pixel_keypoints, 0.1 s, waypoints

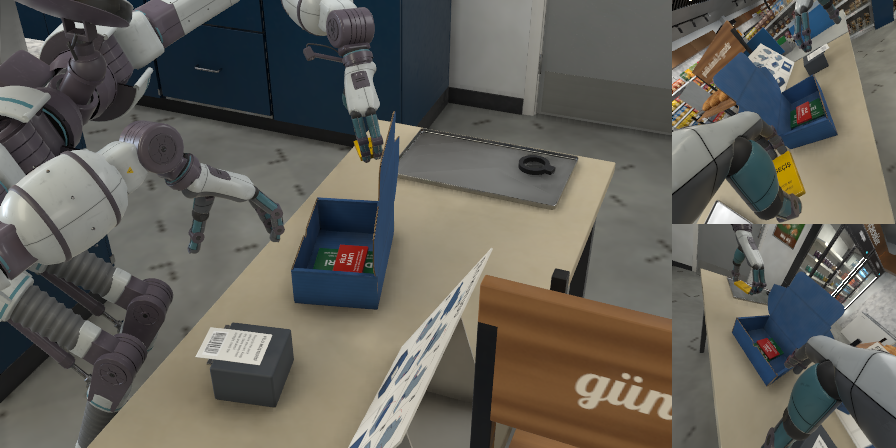R -184 22 1563, 4 82 57, 95 -21 23, 119, tips 21 -14 152, 30 130 153, 6 130 155. L 64 -175 1894, 15 81 56, -18 -53 82, 70, tips 22 -12 153, 30 -102 155, 6 -103 154. Base. Camera 1084, -4 -82 -57

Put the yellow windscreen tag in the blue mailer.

R390433500360530499435505500t501500500i500499500m500500500 L513323478520386476523411481t501488499i500507499m500505499 B499499500
